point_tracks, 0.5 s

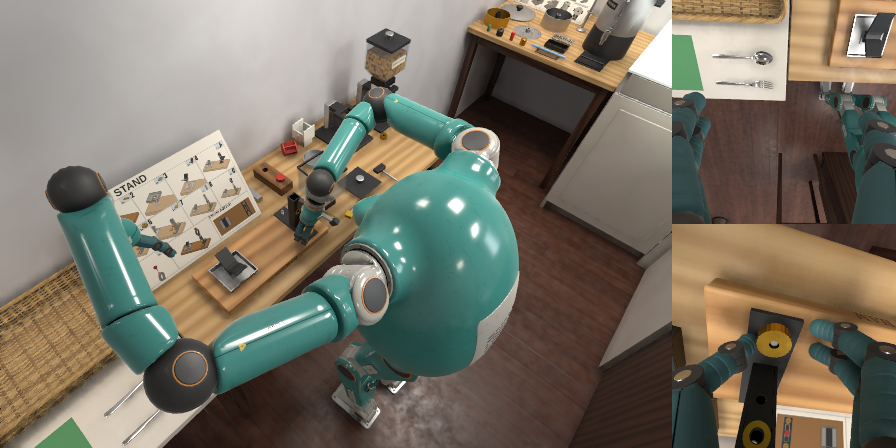R -88 23 1254, -20 55 81, -42 70 -58, 44, tips 0 -31 146, 12 30 146, -12 30 147. L -376 96 770, -4 61 79, 68 -57 47, 126, tips 0 75 145, 12 -74 147, -12 -74 147. Base. Camera 1059, 4 -62 -79
0: (312.3, 207.8, 1.156)
1: (310.9, 223.3, 1.272)
2: (301.4, 238.1, 1.235)
3: (0.000, -0.031, 0.146)
4: (0.012, 0.030, 0.146)
5: (-0.012, 0.030, 0.147)
10: (108.6, 237.0, 0.675)
11: (168.1, 251.1, 0.804)
12: (97.2, 299.8, 0.736)
13: (0.000, 0.075, 0.145)
14: (0.012, -0.074, 0.147)
15: (-0.012, -0.074, 0.147)
base: (0.000, 0.000, 0.000)

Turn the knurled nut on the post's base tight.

0: (311.6, 213.7, 1.143)
1: (314.0, 229.1, 1.258)
2: (299.2, 241.0, 1.228)
3: (0.000, -0.031, 0.145)
5: (-0.012, 0.030, 0.146)
10: (108.6, 236.9, 0.675)
11: (168.1, 251.0, 0.804)
12: (97.2, 299.8, 0.736)
